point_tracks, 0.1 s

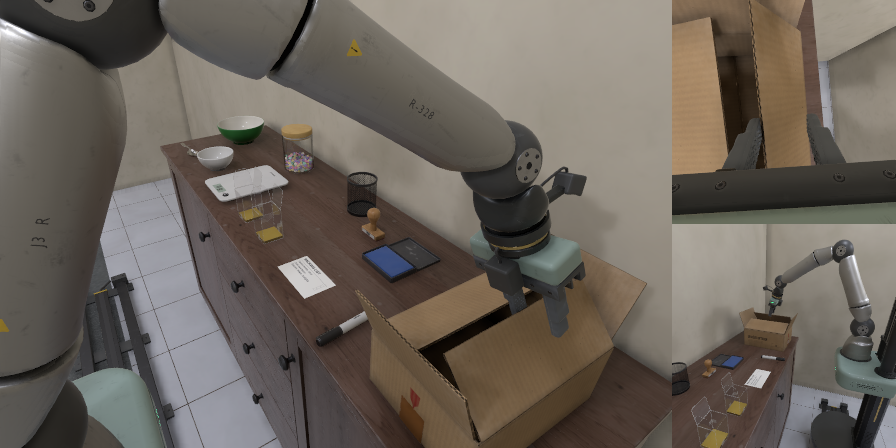R 252 114 510, 40 80 46, 49 24 -84, 45. Camera 1363, -1 -85 -52
0: (518.1, 239.2, 0.455)
1: (514.2, 303.5, 0.537)
2: (561.6, 325.6, 0.483)

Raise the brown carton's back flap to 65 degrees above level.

0: (535.1, 240.0, 0.435)
1: (524.6, 303.5, 0.522)
2: (574.3, 328.7, 0.468)
